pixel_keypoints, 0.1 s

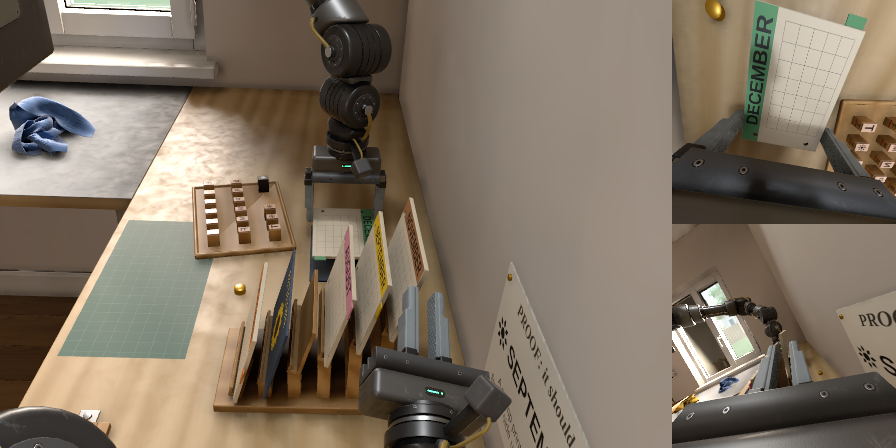R 88 81 617, 8 -75 65, 95 25 16, 16. L 13 -17 1056, -4 84 54, -100 -3 -3, 104. Base. Camera 602, 4 -84 -54

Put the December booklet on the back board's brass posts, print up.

R586776510569603509601615509 L510396503475488503538490503 B500500500
